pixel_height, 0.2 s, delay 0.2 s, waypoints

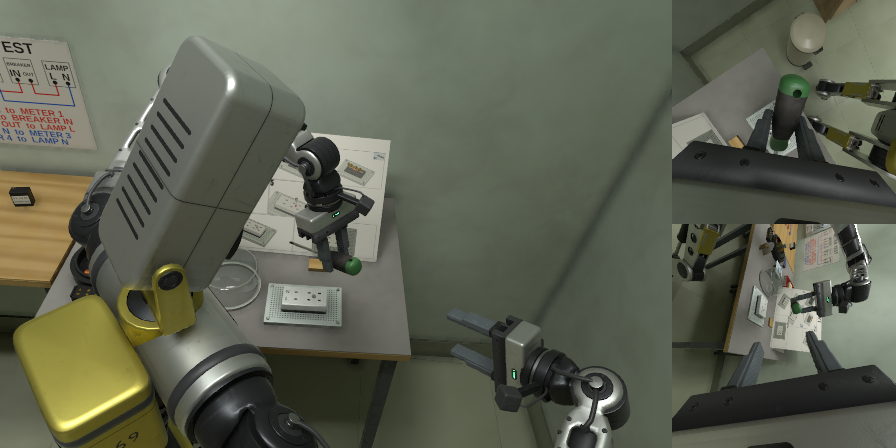R 239 634 455, -64 37 67, -26 -93 27, 60. L 57 705 663, 23 95 -22, -72 1 -69, 32. Base. Camera 925, 6 68 73, 100 -8 0

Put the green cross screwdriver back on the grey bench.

R457333291500500500500 L336260215501502500468 B500500501
